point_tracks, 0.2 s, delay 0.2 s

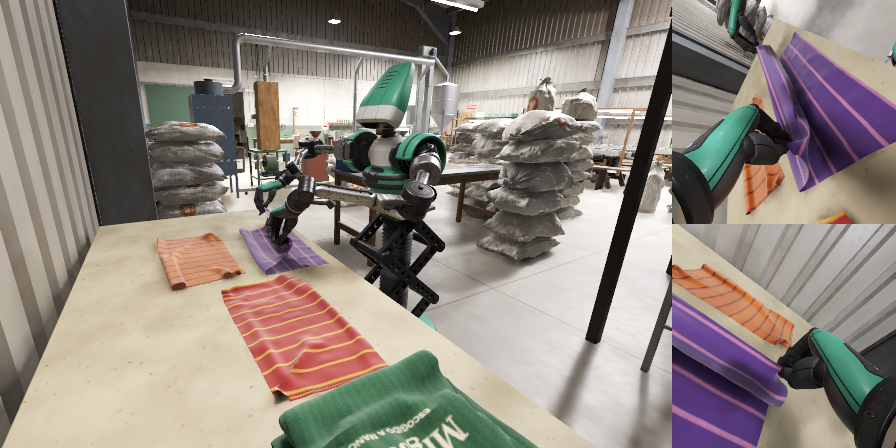R -309 -62 1375, -26 96 7, -82 -18 -55, 0, tips 12 47 123, 22 49 125, 2 47 126, -12 47 122, -28 49 109. L -176 55 1063, -30 94 18, 44 30 -85, 0, tips 10 -48 122, 21 -50 125, 4 -54 127, -12 -47 122, -27 -49 110. Base. Camera 1268, 1 -96 -29
0: (268.0, 180.2, 1.367)
1: (263.3, 208.7, 1.381)
2: (258.8, 207.7, 1.370)
3: (0.012, 0.047, 0.123)
4: (0.022, 0.049, 0.125)
5: (0.002, 0.047, 0.126)
6: (-0.012, 0.047, 0.122)
7: (-0.028, 0.049, 0.109)
10: (290.9, 204.9, 1.042)
11: (281.5, 241.2, 1.055)
12: (279.7, 239.1, 1.072)
13: (0.010, -0.048, 0.122)
14: (0.021, -0.050, 0.125)
15: (0.004, -0.054, 0.127)
16: (-0.012, -0.047, 0.122)
17: (-0.027, -0.049, 0.110)
base: (0.000, 0.000, 0.000)

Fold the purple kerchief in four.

0: (274.5, 186.3, 1.388)
1: (270.5, 214.4, 1.402)
2: (266.1, 213.6, 1.391)
3: (0.020, 0.080, 0.103)
4: (0.018, 0.027, 0.114)
5: (0.005, 0.036, 0.119)
6: (-0.012, 0.048, 0.122)
7: (-0.027, 0.049, 0.109)
10: (296.0, 210.4, 1.055)
11: (288.7, 246.4, 1.072)
12: (287.1, 244.2, 1.090)
13: (0.021, -0.080, 0.103)
14: (0.018, -0.029, 0.114)
15: (0.005, -0.040, 0.119)
